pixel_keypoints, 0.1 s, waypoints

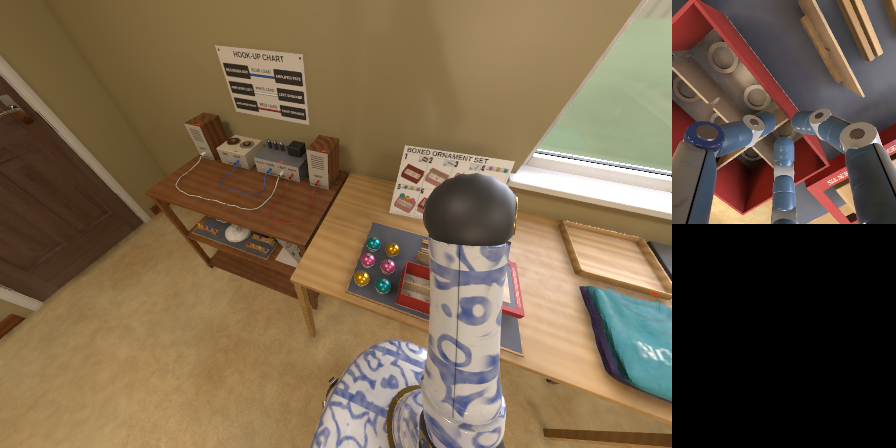R 352 148 729, -1 57 82, 100 -5 4, 16, tips 0 -16 147, 14 8 147, -14 8 147. Base. Camera 760, 0 -66 -75

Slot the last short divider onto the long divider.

R621536515601563512608561515t500502500i500500500m500500500 B500500500
